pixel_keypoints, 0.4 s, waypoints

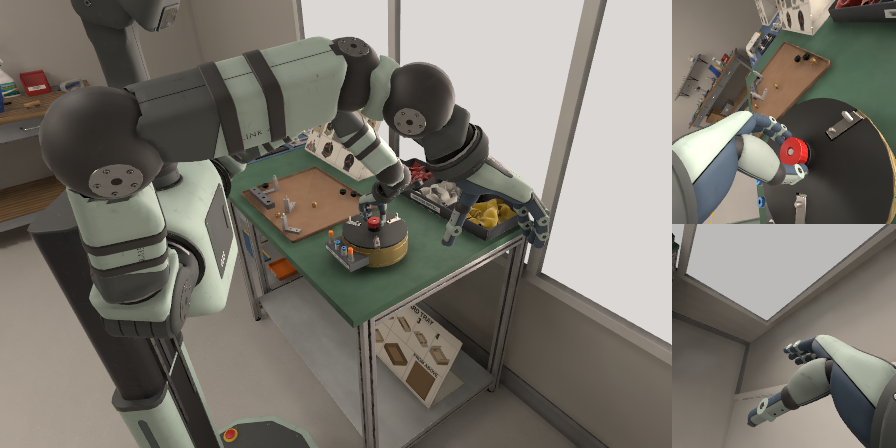R 186 13 515, 7 84 54, 100 -9 1, 81, tips 13 -10 103, 18 89 104, 3 89 105, -11 90 102. L 109 -11 1209, 7 84 54, 64 38 -66, 38, tips 13 -14 105, 20 -64 105, 6 -65 105, -8 -34 55. Base. Camera 762, -7 -84 -54

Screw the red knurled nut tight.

R665376500 L536436500539499501535486499t500487498i499508499m500508499r500500499 B500500500
